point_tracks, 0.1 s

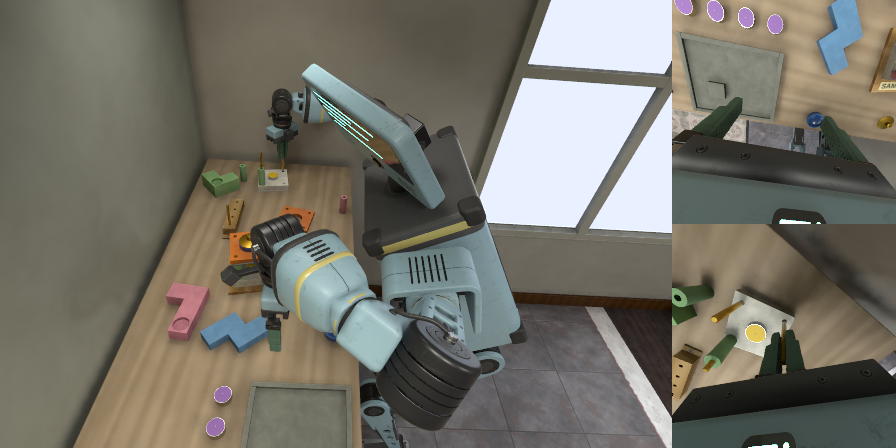R -200 -258 1536, -7 77 64, 68 -43 59, 7. L -108 184 799, -7 77 64, 5 -64 77, 110. Base. Camera 1717, 7 -77 -64
0: (281.3, 124.4, 1.459)
1: (278.9, 155.1, 1.528)
2: (284.3, 152.7, 1.544)
10: (278.4, 275.6, 0.722)
11: (284.6, 292.1, 0.849)
12: (274.0, 346.8, 0.749)
base: (0.000, 0.000, 0.000)

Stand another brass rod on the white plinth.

0: (281.3, 125.6, 1.463)
1: (279.5, 155.9, 1.534)
2: (283.6, 154.1, 1.546)
